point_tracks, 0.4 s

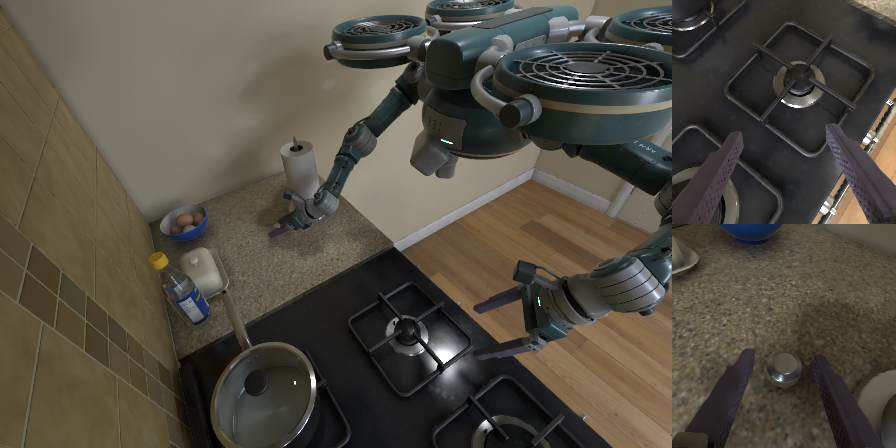R -192 11 1020, -72 31 63, 32 -66 68, 56. L 264 192 570, -47 50 73, 30 -69 67, 80. Camera 685, -10 -74 -67
0: (299.9, 214.5, 0.945)
1: (270.7, 234.4, 0.994)
2: (281.1, 218.8, 1.046)
10: (543.3, 308.7, 0.482)
11: (480.3, 305.2, 0.603)
12: (481.0, 355.5, 0.536)

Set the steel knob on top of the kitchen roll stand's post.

0: (299.9, 214.5, 0.944)
1: (273.6, 230.2, 1.007)
2: (278.5, 222.8, 1.032)
10: (543.3, 308.8, 0.483)
11: (480.2, 305.3, 0.603)
12: (481.0, 355.5, 0.537)
